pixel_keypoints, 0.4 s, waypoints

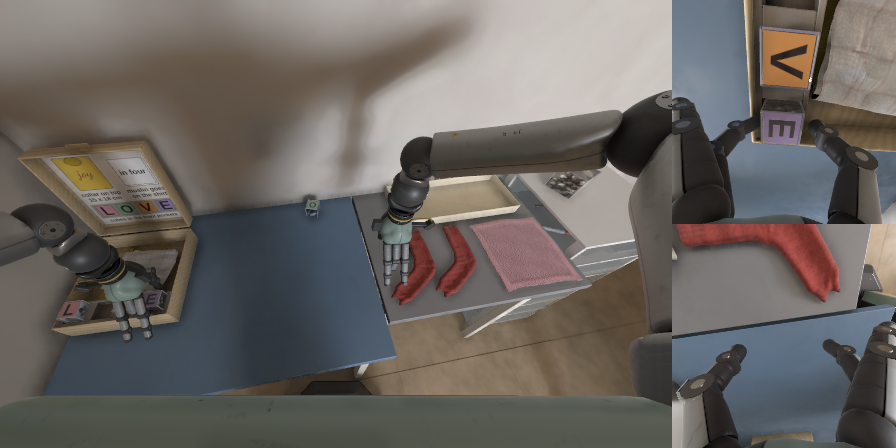R 138 74 698, -6 64 77, 11 77 -63, 90, tips 0 -54 145, 23 99 132, 0 53 146, -23 103 129. L -484 197 664, -1 61 79, -15 -78 61, 55, tips 0 38 145, 23 -99 132, 0 -34 146, -23 -100 132. Base. Head 0 52. Camera 1546, 0 -61 -79

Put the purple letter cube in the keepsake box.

R559497500544513503553566496t500500500i500504496m500500500r500500500 L285578493321587500311634486t500501500i500497497m500487501r500497498 B500500500 E500500
